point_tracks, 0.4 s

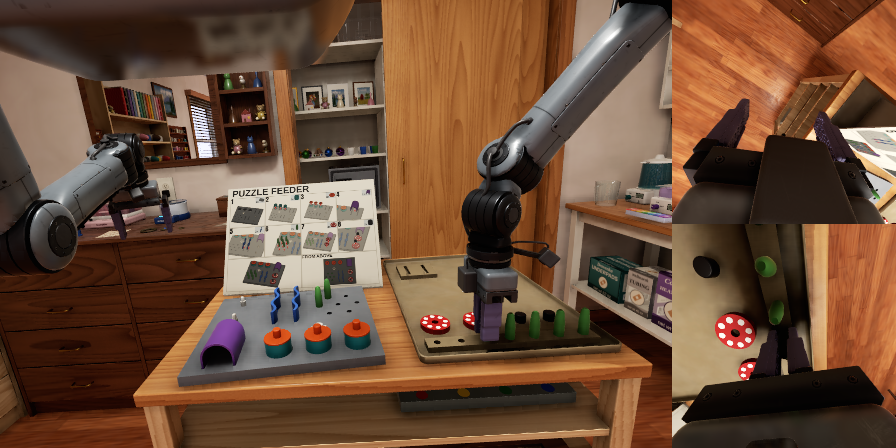R 260 183 562, 7 97 23, 0 23 -97, 15. L -484 14 829, -3 87 49, 92 -16 35, 94. Base. Camera 361, -8 -97 -23
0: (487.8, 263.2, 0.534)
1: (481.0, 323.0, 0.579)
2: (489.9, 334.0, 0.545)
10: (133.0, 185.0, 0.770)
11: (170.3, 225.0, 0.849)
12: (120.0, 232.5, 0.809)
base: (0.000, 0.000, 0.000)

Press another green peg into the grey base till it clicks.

0: (488.1, 252.8, 0.530)
1: (482.0, 314.8, 0.572)
2: (489.5, 323.4, 0.544)
10: (132.9, 185.0, 0.770)
11: (170.2, 224.9, 0.849)
12: (119.9, 232.4, 0.809)
